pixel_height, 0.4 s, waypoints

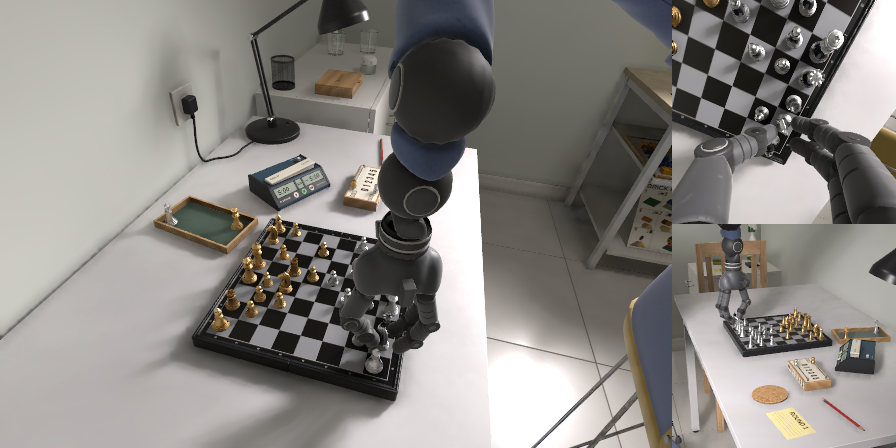R 92 475 345, 0 100 0, 99 0 11, 16, tips 0 -20 176, 15 18 178, -15 18 178. Camera 532, 2 62 79, 100 -4 0

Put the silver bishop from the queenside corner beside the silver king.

R384324098500511501501t500500500i500500500m500500500
